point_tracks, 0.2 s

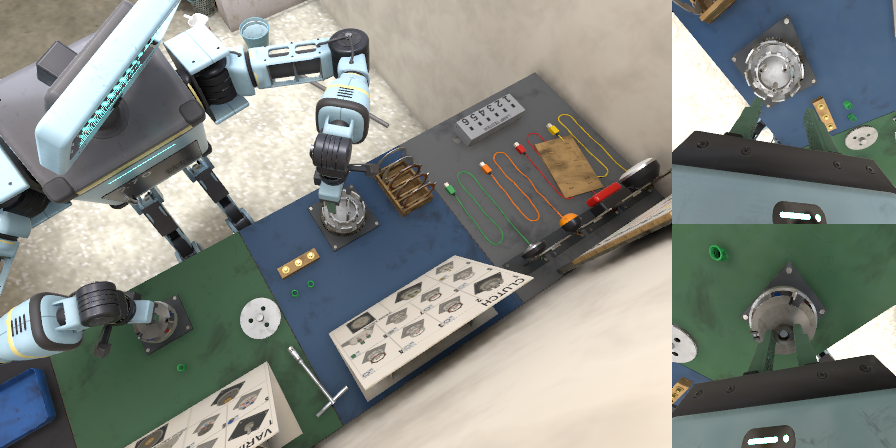R -468 235 944, 0 37 93, -100 1 0, 26. L -2 -68 966, 2 37 93, -21 91 -36, 58. Base. Camera 1053, -1 -37 -93
0: (121.1, 310.0, 0.832)
1: (155.9, 317.5, 0.944)
2: (137.1, 317.7, 0.944)
10: (332.8, 172.7, 0.854)
11: (330.8, 209.9, 0.952)
12: (337.5, 182.7, 0.980)
base: (0.000, 0.000, 0.000)

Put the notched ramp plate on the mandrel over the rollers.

0: (122.8, 310.6, 0.839)
1: (151.9, 318.0, 0.950)
2: (143.8, 318.1, 0.950)
10: (332.7, 172.7, 0.854)
11: (330.7, 209.9, 0.952)
12: (337.3, 182.7, 0.980)
